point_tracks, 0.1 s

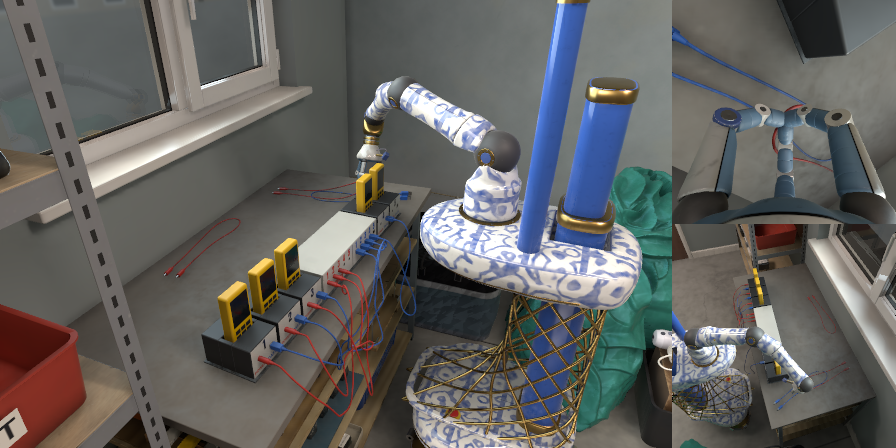R 109 -142 1729, -12 98 16, -99 -10 -10, 0, tips 0 -6 133, 4 3 134, -6 6 132. Base. Camera 1501, -4 -88 -47
0: (368.9, 151.7, 1.710)
1: (367.4, 184.8, 1.730)
2: (362.1, 184.2, 1.728)
3: (0.000, -0.006, 0.133)
4: (0.004, 0.003, 0.134)
5: (-0.006, 0.006, 0.132)
base: (0.000, 0.000, 0.000)

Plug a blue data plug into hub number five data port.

0: (367.1, 145.0, 1.701)
1: (363.8, 178.3, 1.719)
2: (358.4, 177.3, 1.719)
3: (0.000, 0.004, 0.125)
4: (-0.008, -0.005, 0.121)
5: (0.006, -0.003, 0.122)
